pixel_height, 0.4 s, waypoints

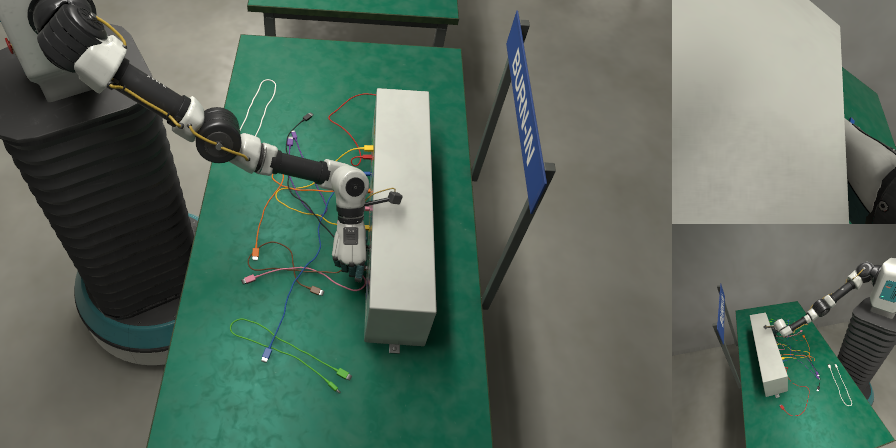R 96 1305 784, 11 99 -1, -7 -1 -100, 10, tips 17 30 106, 18 65 108, 7 44 71, -10 41 61, -21 40 56. Base. Camera 1344, 3 82 57, 100 -3 0

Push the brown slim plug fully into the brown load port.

R352269038499498478499t500500500i500500500m500500503r500500504l500500503 B500500500
